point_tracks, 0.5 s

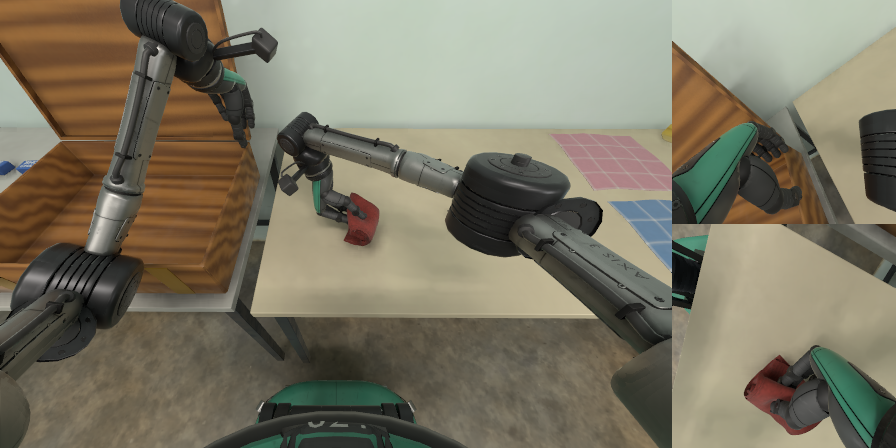R 45 -11 565, 84 48 25, -47 43 77, 8, tips 14 27 125, 21 49 125, 5 50 126, -13 47 121, -28 49 109. L -181 -186 495, -1 61 79, 6 79 -61, 51, tips 15 -14 124, 21 -79 125, 4 -80 125, -12 -80 121, -27 -82 109. Base. Head 0 45. Camera 1284, 0 -61 -79
0: (308.9, 191.3, 0.535)
1: (358.0, 215.3, 0.554)
2: (351.4, 220.8, 0.575)
3: (0.014, 0.027, 0.125)
4: (0.021, 0.049, 0.125)
5: (0.005, 0.050, 0.126)
6: (-0.013, 0.047, 0.121)
7: (-0.028, 0.049, 0.109)
10: (223.3, 62.4, 0.400)
11: (241.3, 140.3, 0.474)
12: (247.1, 120.5, 0.517)
13: (0.015, -0.014, 0.124)
14: (0.021, -0.079, 0.125)
15: (0.004, -0.080, 0.125)
16: (-0.012, -0.080, 0.121)
17: (-0.027, -0.082, 0.109)
base: (0.000, 0.000, 0.000)
head: (0.001, 0.786)

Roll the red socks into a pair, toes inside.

0: (304.3, 200.7, 0.562)
1: (354.3, 218.4, 0.565)
2: (351.1, 223.1, 0.581)
3: (0.021, 0.078, 0.099)
4: (0.017, 0.023, 0.111)
5: (0.005, 0.035, 0.118)
6: (-0.011, 0.042, 0.118)
14: (0.021, -0.080, 0.125)
15: (0.004, -0.081, 0.125)
16: (-0.013, -0.080, 0.121)
